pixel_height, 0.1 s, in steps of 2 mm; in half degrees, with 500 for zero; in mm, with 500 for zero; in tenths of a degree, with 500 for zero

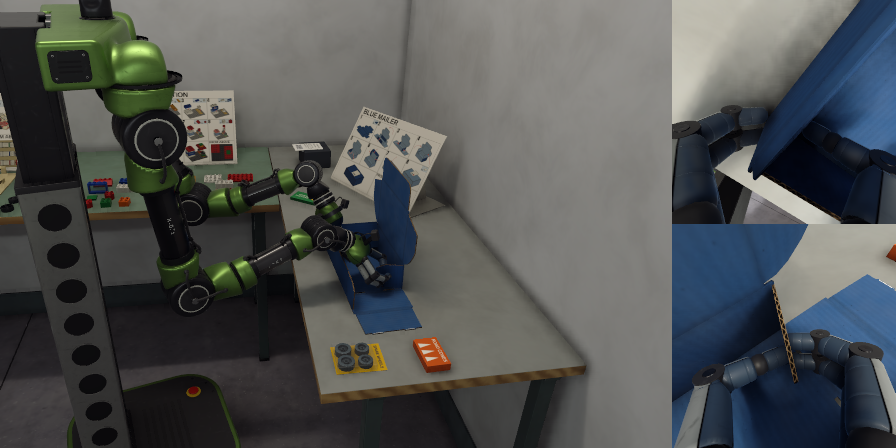R 168 784 1206, 74 62 -24, -32 2 -95, 0, tips 0 -3 125, 12 10 129, -12 12 130. L 15 795 1384, 9 99 13, 72 2 -70, 33, tips 0 27 130, 12 -23 131, -12 -24 130. Base. Camera 1613, 2 46 89, 100 -4 0

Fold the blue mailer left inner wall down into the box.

R386283406500500501500t500511493i500489494m500487493 L329246406500500501511t500507499i500493500m500493500
